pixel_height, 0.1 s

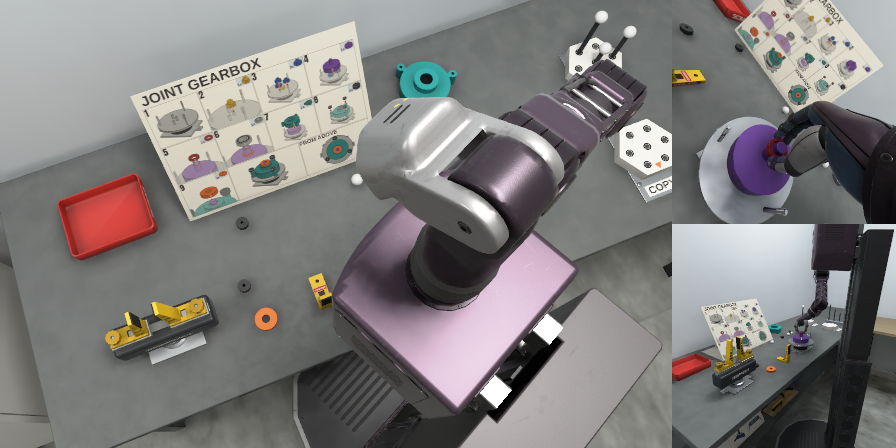R 152 1098 355, -3 100 1, -67 -3 74, 23, tips 12 19 105, 21 54 106, 5 56 105, -8 35 48, -18 35 44. Base. Camera 1207, 0 95 32, 100 0 0

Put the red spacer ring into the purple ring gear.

R419232108500500500485t501509498i498495499m501496499r500499500l500500500 B500500500
